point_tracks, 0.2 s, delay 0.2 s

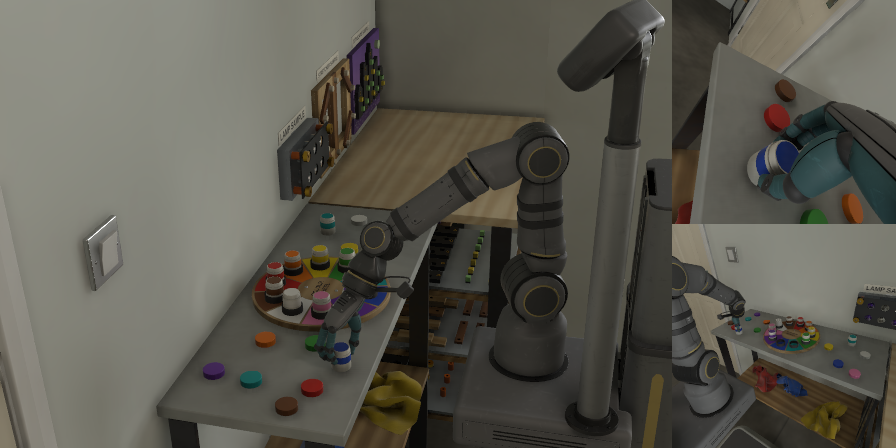R 10 233 1610, 3 90 44, -80 28 -53, 29, tips 13 19 104, 19 60 105, 3 60 105. Base. Camera 952, -4 -90 -44
0: (338.7, 295.0, 1.558)
1: (351.3, 347.7, 1.623)
2: (329.8, 357.4, 1.597)
3: (0.013, 0.019, 0.104)
4: (0.019, 0.060, 0.105)
5: (0.003, 0.060, 0.105)
base: (0.000, 0.000, 0.000)

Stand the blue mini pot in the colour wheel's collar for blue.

0: (347.6, 251.1, 1.569)
1: (358.4, 306.7, 1.629)
2: (343.3, 312.2, 1.615)
3: (0.017, 0.054, 0.090)
4: (0.017, 0.035, 0.096)
5: (0.004, 0.046, 0.101)
